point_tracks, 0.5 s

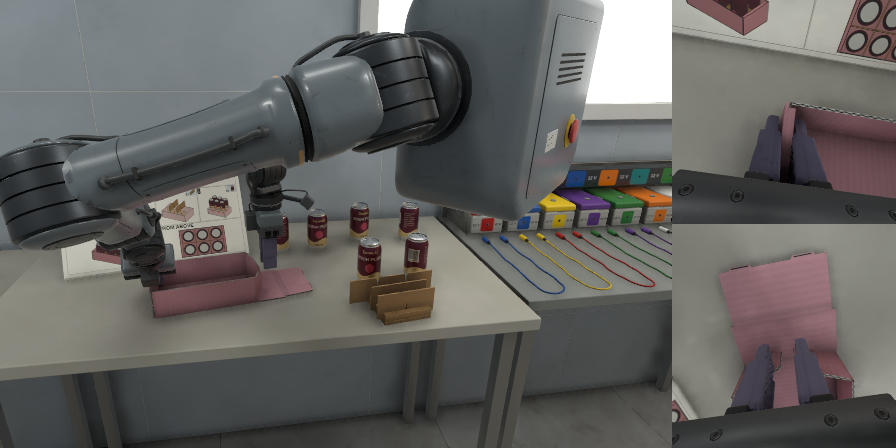R -149 78 1020, -2 93 36, 34 35 -88, 24. L -389 115 991, -24 43 87, 94 -11 31, 13. Base. Camera 511, 2 -93 -36
0: (265.7, 207.0, 0.976)
1: (265.4, 254.4, 1.039)
2: (269.6, 262.7, 1.000)
10: (146.6, 256.3, 0.886)
11: (161.4, 275.6, 0.996)
12: (144.8, 277.9, 0.986)
base: (0.000, 0.000, 0.000)

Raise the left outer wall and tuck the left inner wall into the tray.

0: (251.0, 220.5, 0.975)
1: (251.6, 266.7, 1.039)
2: (255.6, 276.4, 0.997)
10: (147.4, 261.9, 0.888)
11: (158.8, 281.3, 0.996)
12: (148.6, 282.6, 0.989)
